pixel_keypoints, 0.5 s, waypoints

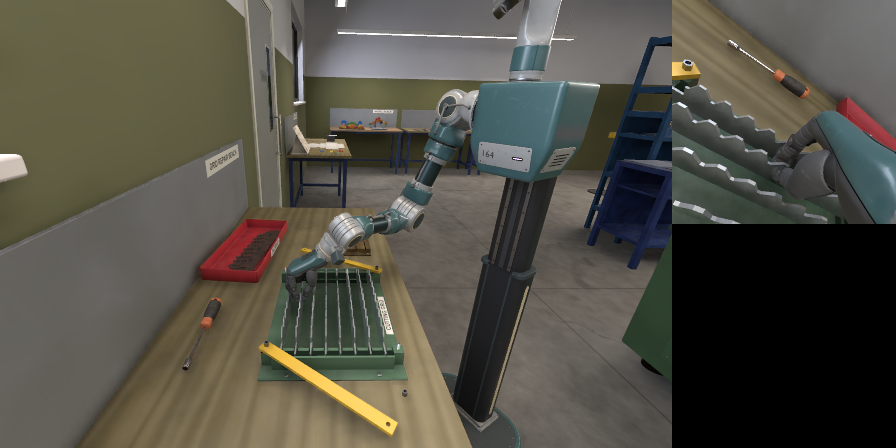R -95 196 828, -9 93 35, -100 -8 -2, 0, tips 15 40 124, 21 52 126, 9 52 124, -10 43 56, -22 42 51. Base. Camera 553, 2 -93 -38

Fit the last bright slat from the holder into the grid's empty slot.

R465545497469605497458604498t500494500i503508500m498507500r500500501l501500501 B500500500
